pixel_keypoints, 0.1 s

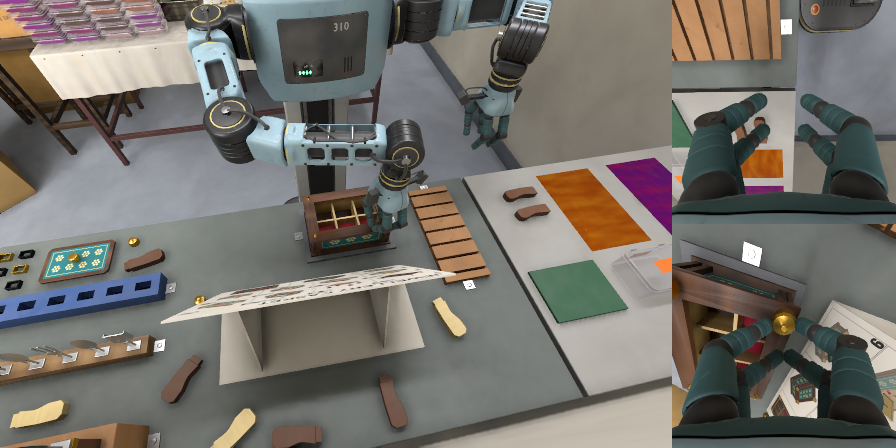R 102 -2 725, -8 61 79, 49 71 -51, 20, tips 18 -18 131, 19 18 131, -19 7 128, -19 -7 127. L 346 -213 766, 1 57 82, -16 -81 57, 32, tips 19 24 131, 19 -25 132, -19 -23 131, -19 24 131. Base. Camera 691, -1 -57 -82

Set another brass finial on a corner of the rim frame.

R554439504542484505542497512t500508497i500486495m500499500r500501500 L661300500635357503646379497i500500500m500500500r500500500 B500500500
